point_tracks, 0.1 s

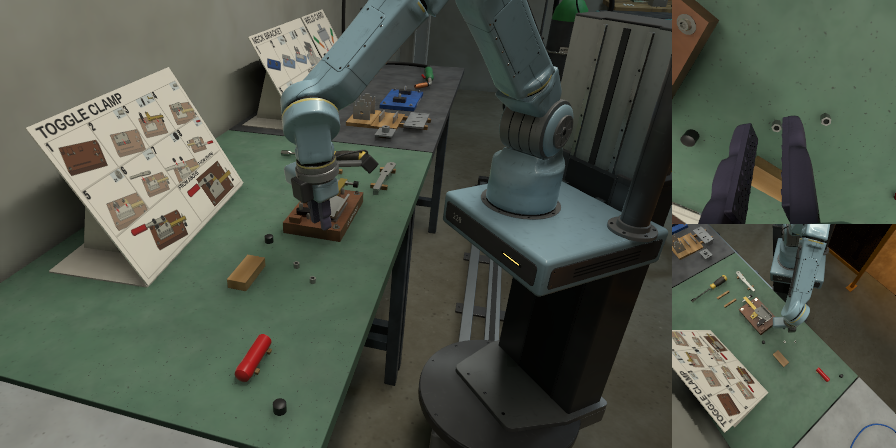R -21 -5 877, 9 83 55, 59 40 -70, 19. Base. Camera 1363, 1 -87 -49
0: (314.7, 156.8, 0.811)
1: (316.4, 215.3, 0.891)
2: (329.5, 224.4, 0.864)
base: (0.000, 0.000, 0.000)

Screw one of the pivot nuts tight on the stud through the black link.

0: (315.0, 165.2, 0.792)
1: (307.9, 226.4, 0.867)
2: (330.0, 233.3, 0.847)
